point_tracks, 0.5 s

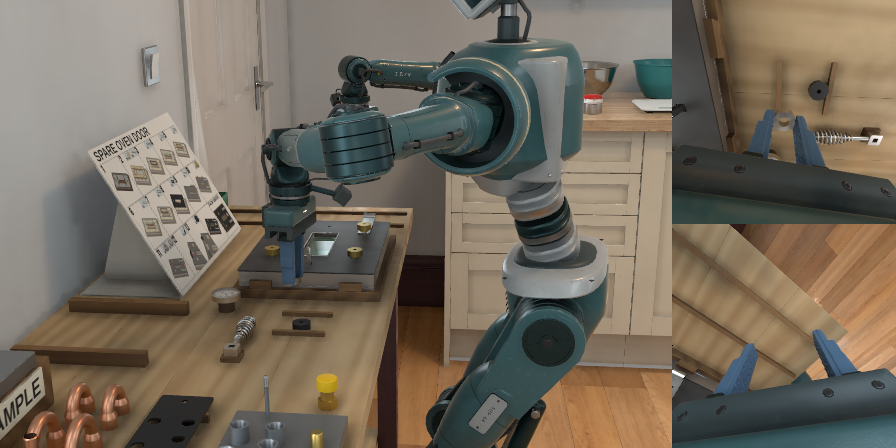R 45 -146 2037, 2 96 28, 72 -20 66, 70. L -71 80 1445, 1 96 27, -32 26 -91, 25. Base. Camera 558, -2 -96 -28
0: (353.9, 108.0, 2.004)
1: (340.5, 162.9, 2.008)
2: (368.0, 156.7, 2.067)
10: (289.7, 201.0, 1.412)
11: (286.7, 276.3, 1.424)
12: (296.8, 267.8, 1.465)
base: (0.000, 0.000, 0.000)

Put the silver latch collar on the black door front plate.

0: (354.0, 108.1, 2.004)
1: (340.5, 163.0, 2.008)
2: (368.0, 156.9, 2.067)
10: (304.2, 166.8, 1.516)
11: (302.4, 236.5, 1.533)
12: (309.5, 230.8, 1.566)
